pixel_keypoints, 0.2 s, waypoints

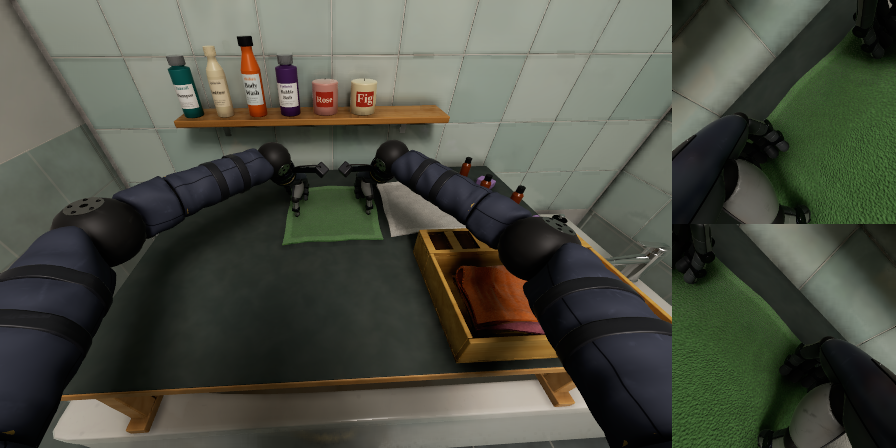R 83 -65 758, 0 75 67, -25 -65 72, 63, tips 15 8 125, 21 85 125, 4 85 126, -13 86 121, -28 88 109. L -105 -59 751, -1 75 66, -15 66 -74, 63, tips 15 -8 124, 21 -85 125, 4 -86 125, -13 -86 122, -27 -85 110. Base. Head 0 40. Camera 461, 0 -76 -64

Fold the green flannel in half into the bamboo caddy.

R530412499531477504522456495t500500500i500500500m500500500r500500500l500500500 L460415500460481504467458495t500500500i500500500m500500500r500500500l499496499 B500500500 E501501
